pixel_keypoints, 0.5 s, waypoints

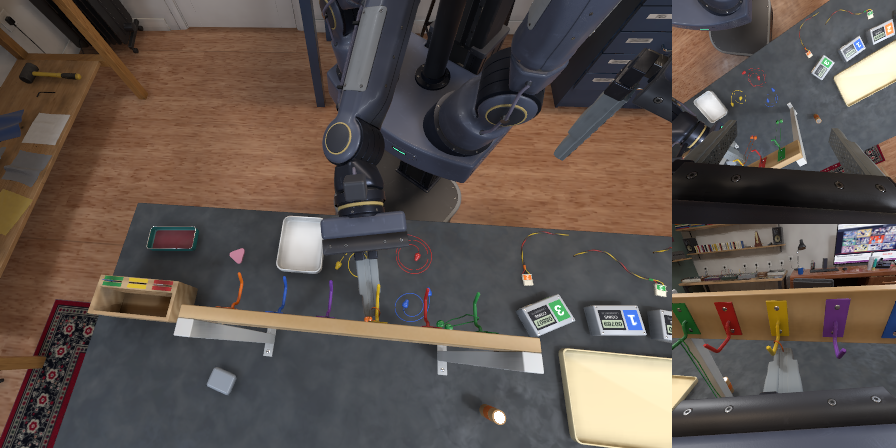R 47 109 430, 10 99 -11, -99 10 3, 0. L 248 -33 263, 6 36 93, 74 61 -29, 110. Camera 1570, -6 -36 -93

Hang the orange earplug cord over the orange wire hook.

R515478482532612486517614479 L919255504875511502727374502
